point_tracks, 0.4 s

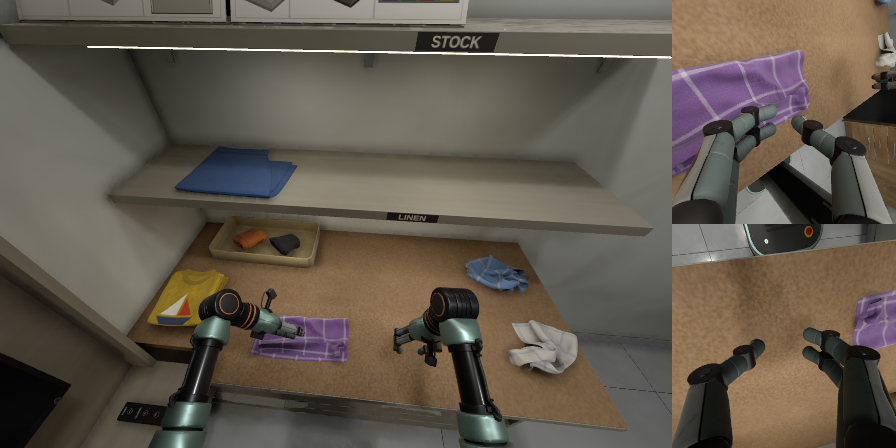R 201 333 679, -17 71 68, -97 -24 1, 42, tips 0 -30 145, 12 29 147, -12 29 147. L -113 304 712, 63 49 60, 74 -16 -65, 16, tips 0 17 145, 12 -16 146, -12 -16 147. Base. Head 0 42. Camera 1604, 0 -74 -67
0: (429.0, 327.9, 0.598)
1: (421.2, 350.0, 0.679)
2: (398.9, 344.3, 0.680)
3: (0.000, -0.030, 0.145)
4: (0.012, 0.029, 0.147)
5: (-0.012, 0.029, 0.147)
10: (260.4, 319.7, 0.640)
11: (298.9, 331.8, 0.700)
12: (290.8, 330.3, 0.724)
13: (0.000, 0.017, 0.145)
14: (0.012, -0.016, 0.146)
15: (-0.012, -0.016, 0.147)
base: (0.000, 0.000, 0.000)
head: (0.001, 0.734)

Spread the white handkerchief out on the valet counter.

0: (430.5, 328.3, 0.598)
1: (422.5, 350.4, 0.679)
2: (400.0, 344.6, 0.680)
10: (261.6, 319.8, 0.639)
11: (300.1, 332.0, 0.699)
12: (291.8, 330.4, 0.723)
15: (-0.012, -0.016, 0.146)
base: (-0.010, -0.110, -0.056)
